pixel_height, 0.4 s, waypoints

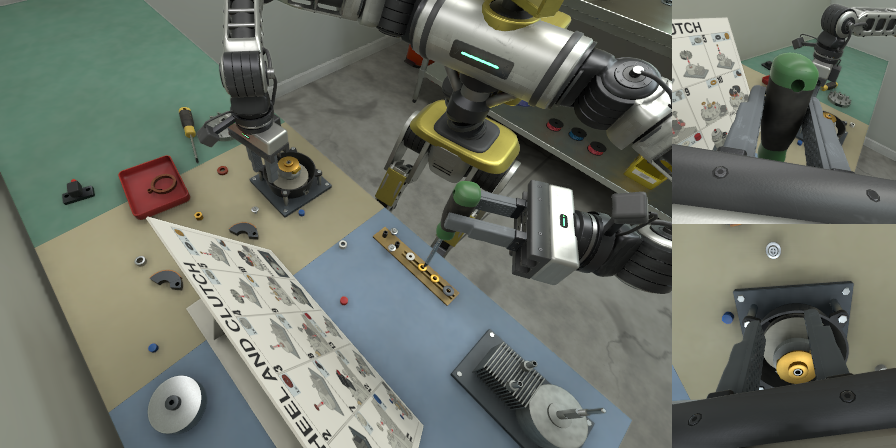R -121 494 456, 1 100 0, -77 0 64, 34. L 165 313 235, -94 6 33, 33 0 94, 31. Base. Camera 594, 4 83 56, 100 -5 0

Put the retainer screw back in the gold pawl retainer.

R250194065499520501503 L458208281500500500469 B500500500
